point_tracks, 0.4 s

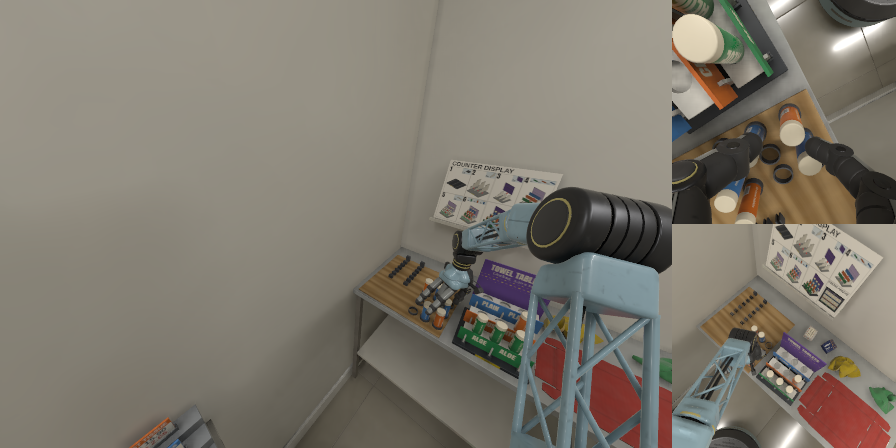R 458 313 903, 0 89 45, -96 12 -25, 42, tips 0 -34 176, 30 124 158, 0 32 178, -30 124 158. Base. Camera 854, 0 -89 -46
0: (456.0, 277.2, 0.849)
1: (455.0, 299.0, 0.911)
2: (442.2, 302.2, 0.895)
3: (0.000, -0.034, 0.176)
4: (0.030, 0.124, 0.158)
5: (0.000, 0.032, 0.178)
6: (-0.030, 0.124, 0.158)
base: (0.000, 0.000, 0.000)

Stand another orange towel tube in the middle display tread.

0: (448.3, 282.4, 0.871)
1: (447.7, 303.2, 0.933)
2: (435.1, 306.4, 0.918)
6: (-0.030, 0.125, 0.157)
